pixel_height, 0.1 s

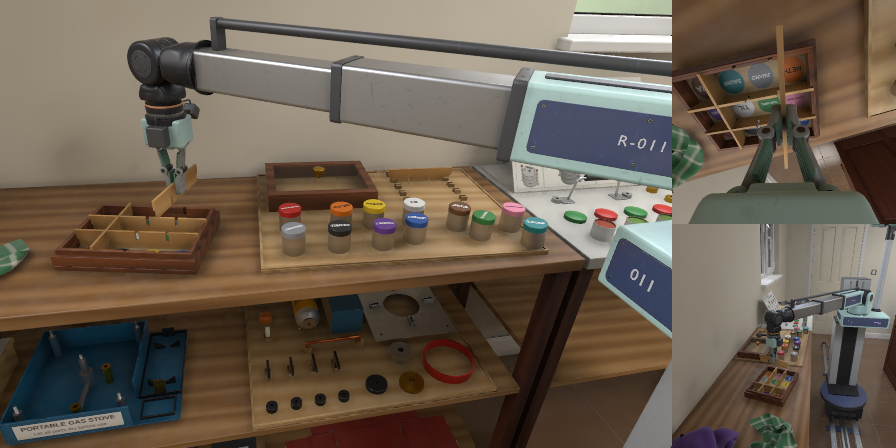R -292 367 792, 0 100 1, 99 0 -16, 4. Base. Camera 487, 2 49 87, 100 -4 0

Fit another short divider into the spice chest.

R141193112500485500496
